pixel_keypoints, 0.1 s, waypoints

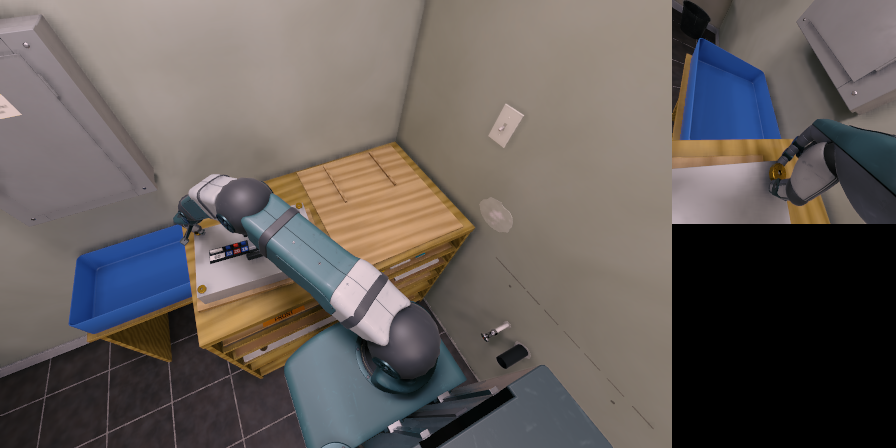R -484 26 940, 6 48 88, -90 -34 25, 9, tips 11 30 124, 16 62 124, 7 45 63. Base. Head -24 54. Camera 870, 0 -59 -81

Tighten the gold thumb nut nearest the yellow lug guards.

R344479506364511502360507500t507521493i502483494m500500500 B500500500 E500500
